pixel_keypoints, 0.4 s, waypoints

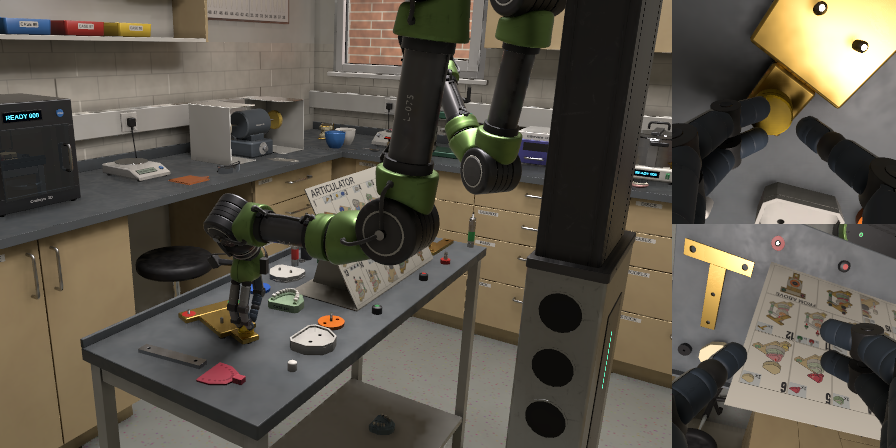R 246 -214 1597, -2 96 29, -16 28 -95, 48, tips 0 -34 146, 12 32 147, -12 32 147. L -177 190 1225, -3 96 27, 34 -24 91, 17, tips 0 17 146, 12 -18 147, -12 -18 147. Base. Camera 590, 2 -96 -29

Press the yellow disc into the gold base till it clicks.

R594310500591376503591383498t500501500i500500500m500500500 L412550500424619526400649473t500536500i500464499m500465499 B500500500
